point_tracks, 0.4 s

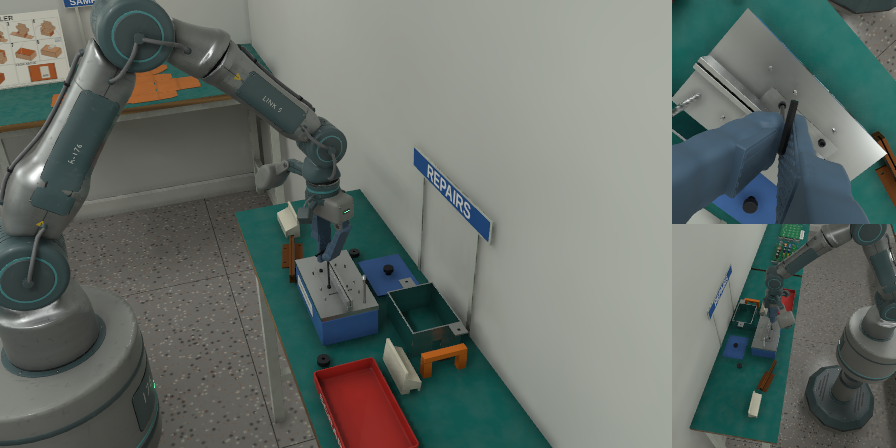R -19 63 1289, 3 85 52, -71 -35 61, 3. Base. Camera 898, -3 -85 -53
0: (322.9, 202.1, 1.226)
1: (329.4, 256.4, 1.282)
2: (321.4, 252.1, 1.296)
base: (0.000, 0.000, 0.000)

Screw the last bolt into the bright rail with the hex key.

0: (322.9, 203.2, 1.227)
1: (328.9, 257.1, 1.284)
2: (321.8, 253.3, 1.296)
